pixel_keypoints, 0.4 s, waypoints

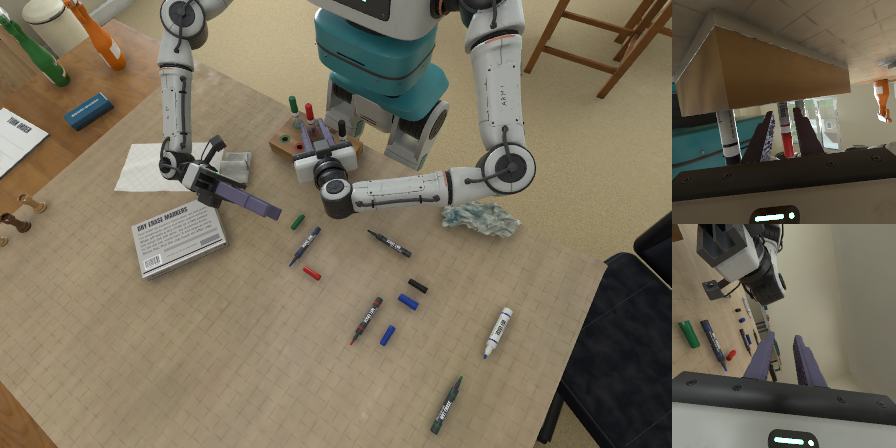R -130 -25 676, 84 39 -37, -35 -13 -93, 32. L -57 -234 846, -24 -72 65, -96 26 -6, 32. Camera 1598, -7 -43 -90

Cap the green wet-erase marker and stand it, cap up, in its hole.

R396433494438495506429484505 L491412452468370458490362459
